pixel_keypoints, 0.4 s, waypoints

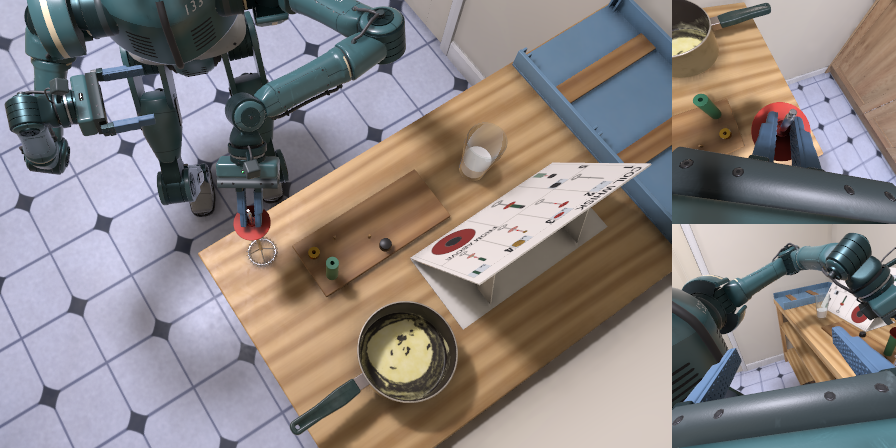R -367 -245 1177, 94 -23 24, 31 86 -41, 110. L -162 -8 1184, -1 91 42, -100 -1 1, 17. Base. Camera 1331, 1 -33 -94

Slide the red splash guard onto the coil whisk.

L415421546412506544422506544
